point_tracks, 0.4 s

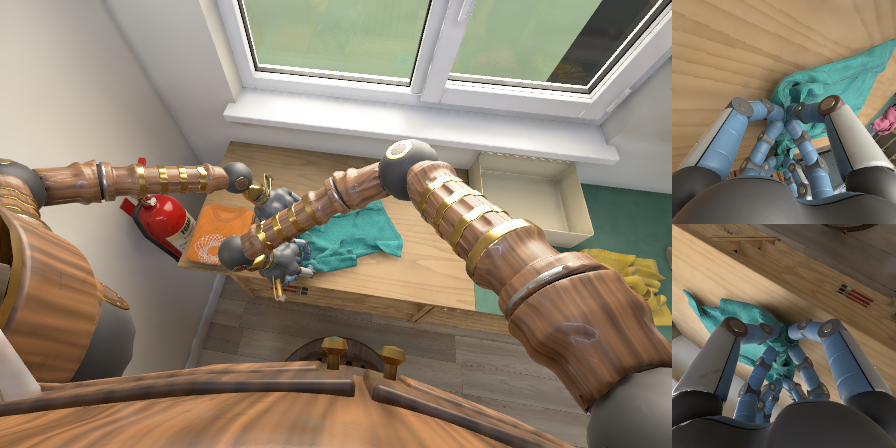R -103 125 927, 43 21 88, -78 -40 48, 26, tips 0 -23 177, 22 0 177, 0 23 177, -23 0 177. L -123 3 994, 48 44 76, 48 -86 18, 11, tips 0 16 174, 13 0 173, 0 -14 172, -13 0 173. Base. Camera 1764, 0 -47 -88
0: (278.6, 259.5, 0.822)
1: (307.4, 266.9, 0.916)
2: (296.4, 260.0, 0.938)
3: (0.000, -0.023, 0.177)
4: (0.022, 0.000, 0.177)
5: (0.000, 0.023, 0.177)
6: (-0.023, 0.000, 0.177)
10: (275.0, 206.7, 0.903)
11: (300.3, 220.0, 0.997)
12: (295.6, 228.0, 0.991)
13: (0.000, 0.016, 0.174)
14: (0.013, 0.000, 0.173)
15: (0.000, -0.014, 0.172)
16: (-0.013, 0.000, 0.173)
base: (0.000, 0.000, 0.000)

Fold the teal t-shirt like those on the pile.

0: (278.1, 259.3, 0.821)
1: (305.9, 266.1, 0.917)
2: (296.9, 260.4, 0.935)
3: (0.000, -0.020, 0.177)
4: (0.017, 0.000, 0.176)
5: (0.000, 0.018, 0.176)
6: (-0.019, 0.000, 0.176)
10: (274.4, 206.6, 0.902)
11: (300.5, 218.9, 0.996)
12: (294.6, 229.0, 0.989)
13: (0.000, 0.020, 0.176)
14: (0.018, 0.000, 0.176)
15: (0.000, -0.019, 0.176)
16: (-0.019, 0.000, 0.176)
